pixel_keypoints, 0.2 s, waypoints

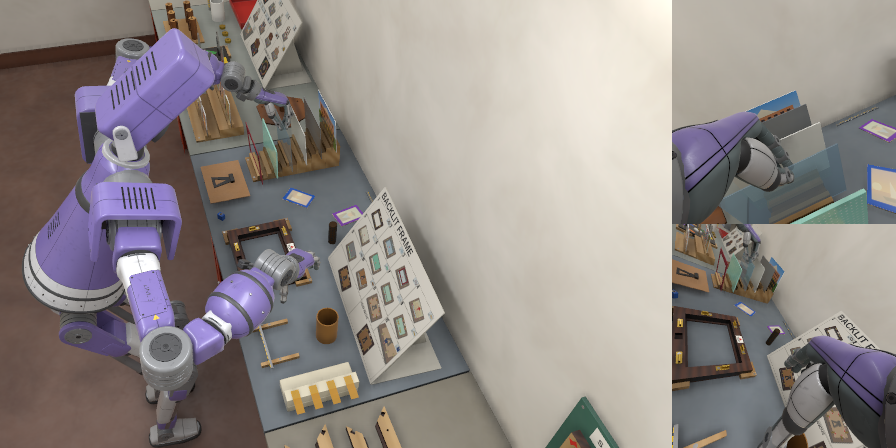R -101 140 1509, -1 62 78, 45 -70 56, 96, tips 15 -12 123, 21 106 124, 4 106 125, -13 107 122. L -170 -313 1943, 19 80 57, -94 32 -13, 0, tips 15 -42 124, 20 -54 125, 4 -54 125, -13 -53 122. Base. Camera 1388, 4 -68 -73

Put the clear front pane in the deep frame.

R456540500t500500500i500500500r500500500 L436291489442344489448341489t502478490i500512495m501507496r501505498 B500500500
